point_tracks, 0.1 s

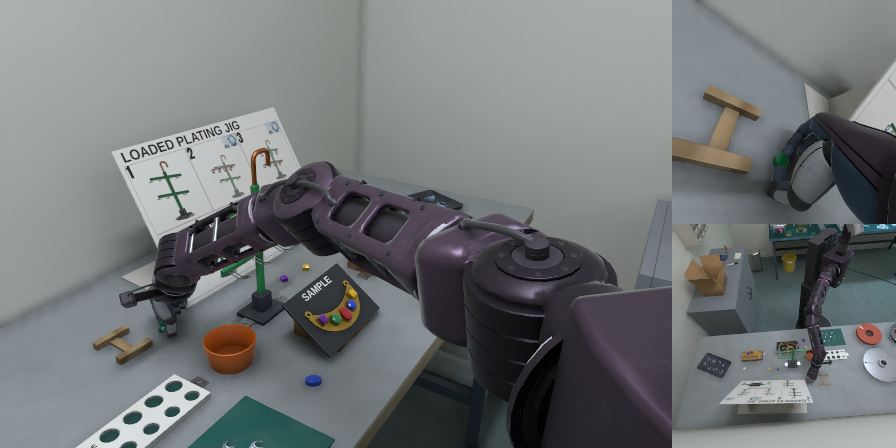R -286 179 924, -1 91 42, -53 -35 77, 7, tips 14 25 90, 15 51 91, 5 37 58, -8 34 52, -18 33 47. Base. Camera 548, 0 -91 -42
0: (155.7, 266.8, 0.874)
1: (167.3, 333.3, 0.914)
2: (162.7, 325.4, 0.934)
3: (0.014, 0.025, 0.090)
4: (0.015, 0.051, 0.091)
5: (0.005, 0.037, 0.058)
6: (-0.008, 0.034, 0.052)
7: (-0.018, 0.033, 0.047)
base: (0.000, 0.000, 0.000)

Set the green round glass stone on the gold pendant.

0: (155.7, 266.7, 0.874)
1: (166.8, 332.3, 0.916)
2: (163.3, 326.3, 0.932)
3: (0.015, 0.028, 0.089)
4: (0.016, 0.047, 0.090)
5: (0.005, 0.037, 0.057)
6: (-0.008, 0.035, 0.050)
7: (-0.018, 0.033, 0.045)
